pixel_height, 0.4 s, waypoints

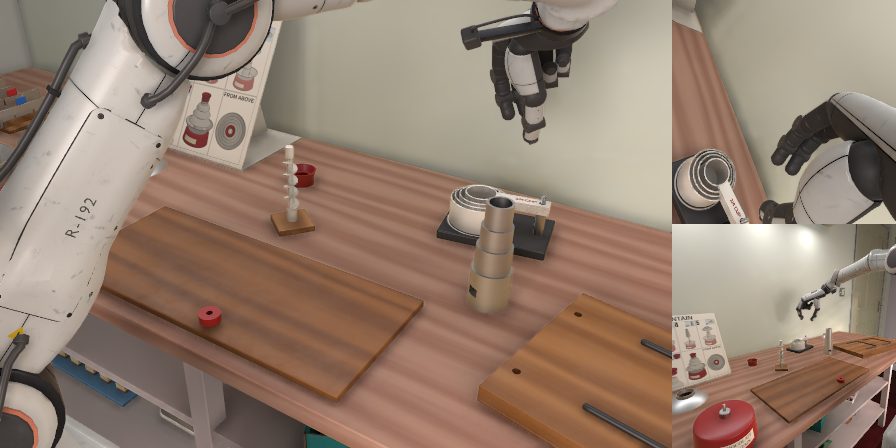R 266 335 881, 21 96 19, -10 -17 98, 44, tips 21 34 176, 33 99 178, 9 99 178, -14 57 94, -31 56 85. Base. Camera 553, 0 50 87, 100 0 0

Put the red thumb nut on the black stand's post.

R480112238502459472499t500500500i500500500m500500500r500500500l500500500
